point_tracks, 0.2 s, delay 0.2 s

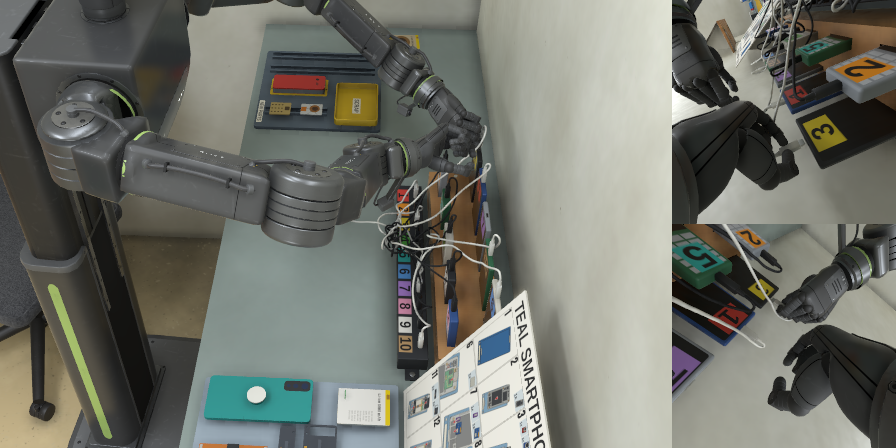R 236 -106 1344, 96 26 -5, 22 -69 69, 9, tips 14 24 90, 15 55 91, 5 36 63, -8 34 56, -18 33 50. L 269 -155 1464, 91 34 23, 7 -68 73, 1, tips 15 -28 91, 15 -47 93, 5 -37 54, -9 -36 48, -19 -35 43. Base. Camera 1109, 0 -71 -71
0: (406.6, 141.6, 1.350)
1: (475.2, 165.1, 1.334)
2: (476.9, 154.3, 1.353)
3: (0.014, 0.024, 0.090)
4: (0.015, 0.055, 0.091)
5: (0.005, 0.036, 0.063)
6: (-0.008, 0.034, 0.056)
7: (-0.018, 0.033, 0.050)
10: (424.3, 113.1, 1.437)
11: (482.2, 134.3, 1.472)
12: (482.9, 141.3, 1.456)
13: (0.015, -0.028, 0.091)
14: (0.015, -0.047, 0.093)
15: (0.005, -0.037, 0.054)
16: (-0.009, -0.036, 0.048)
17: (-0.019, -0.035, 0.043)
base: (0.000, 0.000, 0.000)

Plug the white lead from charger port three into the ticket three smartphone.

0: (406.7, 141.7, 1.350)
1: (475.3, 165.2, 1.334)
2: (477.0, 154.4, 1.353)
3: (0.014, 0.024, 0.091)
4: (0.014, 0.054, 0.091)
5: (0.005, 0.037, 0.062)
6: (-0.008, 0.034, 0.055)
7: (-0.018, 0.033, 0.049)
10: (424.3, 114.3, 1.439)
11: (481.6, 136.2, 1.474)
12: (482.3, 142.8, 1.460)
13: (0.015, -0.034, 0.088)
14: (0.016, -0.041, 0.089)
16: (-0.009, -0.036, 0.047)
17: (-0.018, -0.035, 0.043)
